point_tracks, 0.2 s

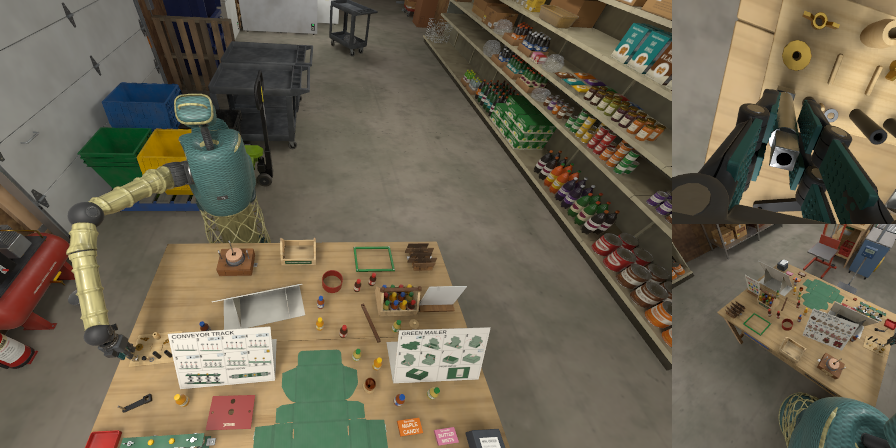R -935 577 1303, -6 65 75, 99 -4 11, 18. Base. Camera 1518, 6 -66 -75
0: (112.3, 342.6, 1.213)
1: (121.6, 352.2, 1.301)
2: (130.6, 351.4, 1.306)
base: (0.000, 0.000, 0.000)

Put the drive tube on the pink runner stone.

0: (110.4, 341.4, 1.202)
1: (121.1, 351.1, 1.291)
2: (127.8, 350.6, 1.294)
